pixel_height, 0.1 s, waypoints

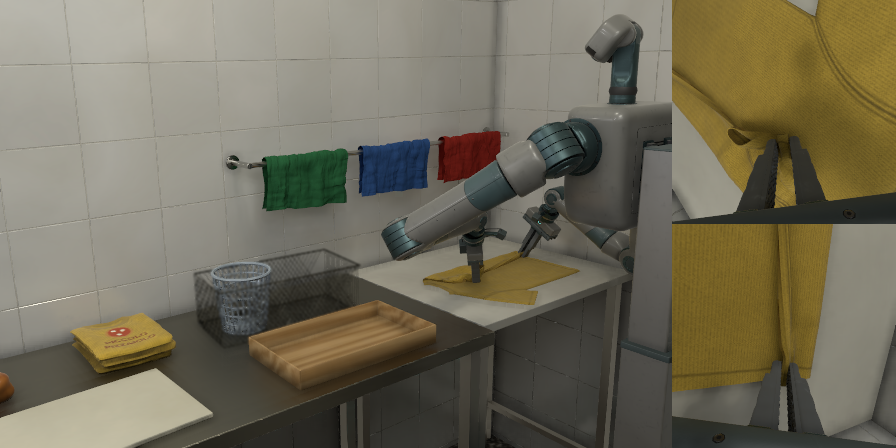R 668 685 2310, -30 87 40, -51 -50 70, 9. L 437 680 2035, 16 87 47, -11 49 -86, 17. Base. Camera 710, -1 24 97, 100 2 0

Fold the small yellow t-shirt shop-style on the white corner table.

R524251028500500500525 L475274033500499500517 B500500500
